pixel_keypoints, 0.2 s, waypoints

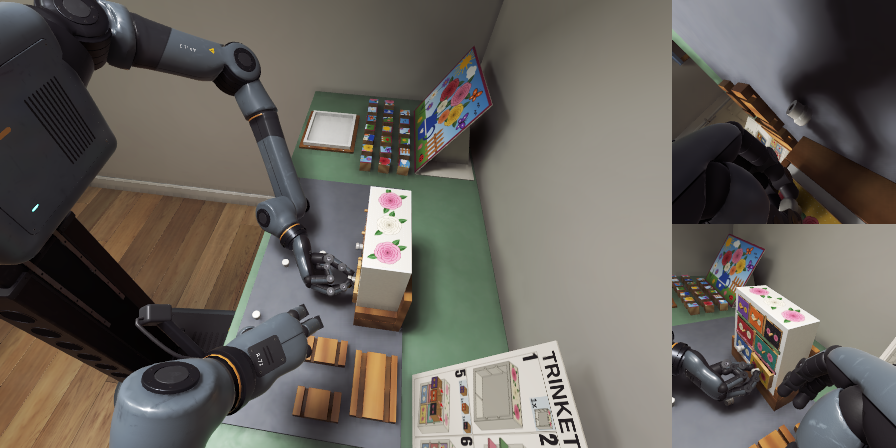R -93 163 485, -20 28 94, 90 -34 29, 74, tips 17 1 124, 28 92 125, 6 92 125, -13 40 66. L 24 119 721, 97 21 -9, 22 -92 32, 7, tips 16 -35 123, 25 -60 124, 6 -57 124, -14 -43 56. Base. Camera 719, 2 -64 -77

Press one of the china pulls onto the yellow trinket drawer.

R439666500408681501465641499t500501500i500501500m500500500r500500500 L461562498514572498512585501t503479492i499515494m500508496r500500500 B500500500
